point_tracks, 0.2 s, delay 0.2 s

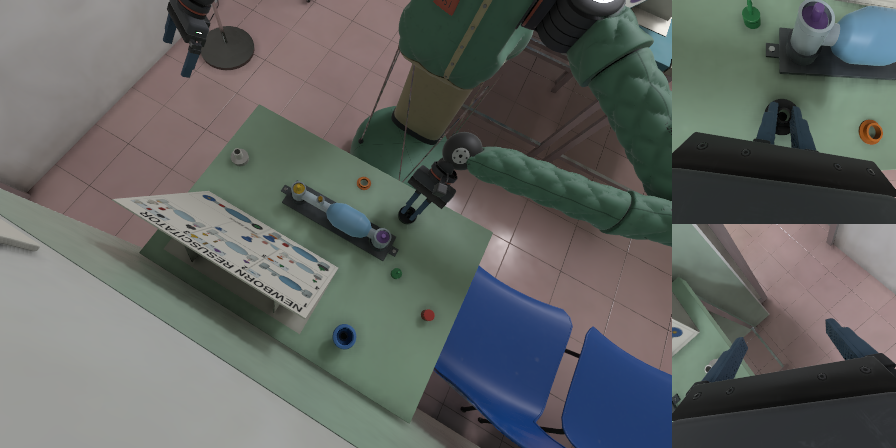R -401 -427 789, -58 51 63, -49 -84 22, 110. L 203 -32 858, -45 67 59, -75 -64 15, 18. Base. Camera 1630, 6 -29 -95
0: (190.0, 9.0, 0.713)
1: (186.2, 72.7, 0.774)
2: (166.6, 35.7, 0.803)
10: (436.9, 178.6, 0.787)
11: (403.3, 207.1, 0.861)
12: (414.3, 216.0, 0.855)
base: (0.000, 0.000, 0.000)

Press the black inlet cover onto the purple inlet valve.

0: (190.0, 8.9, 0.713)
1: (186.1, 72.6, 0.774)
2: (166.6, 35.6, 0.803)
10: (440.2, 173.0, 0.723)
11: (406.4, 206.5, 0.795)
12: (412.6, 211.5, 0.792)
